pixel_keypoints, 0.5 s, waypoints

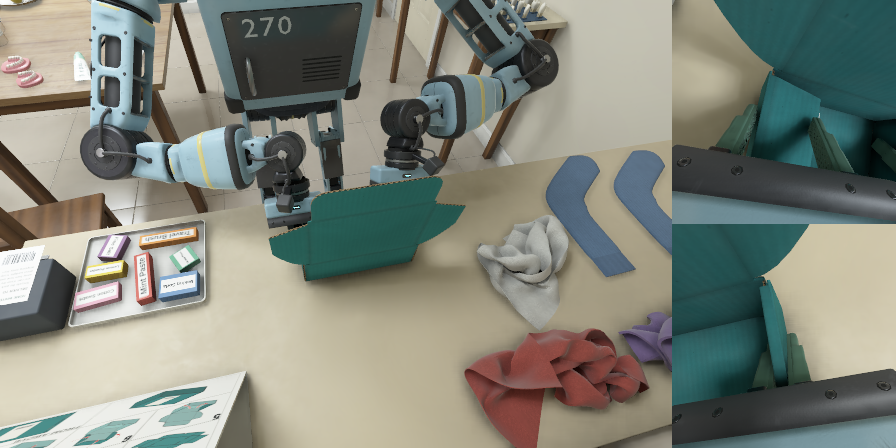R -69 62 698, 11 94 33, -97 17 -15, 9. L 124 5 695, -1 95 30, -96 7 -28, 61. Base. Camera 627, 2 -59 -80

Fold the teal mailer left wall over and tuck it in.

R457459500470542499461545501 L565428534559514550579509526 B500500500
